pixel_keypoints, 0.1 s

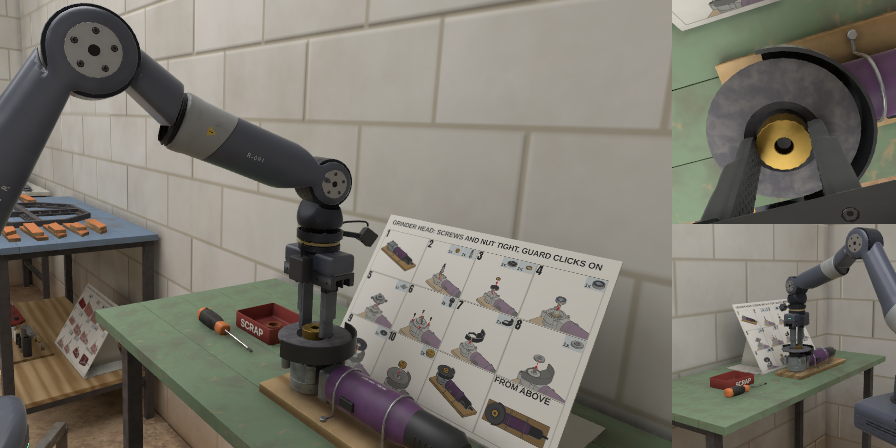R -32 156 790, -5 98 18, 68 16 -71, 38. Camera 411, 6 -98 -17

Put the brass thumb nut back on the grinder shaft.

R482536500464638507495659493
